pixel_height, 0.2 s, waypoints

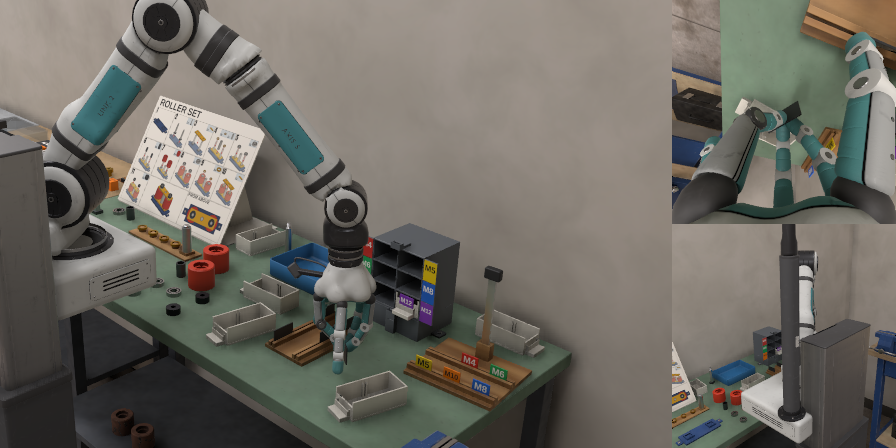R 48 764 1303, 4 100 -8, 98 -2 19, 1, tips 0 -8 146, 96 -31 141, 6 7 147, -6 7 147, -95 -31 143. Base. Camera 852, 2 38 92, 100 -4 0

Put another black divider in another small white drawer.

R361354084497475498499t500504498i497501501m496496497r505495497l500500500
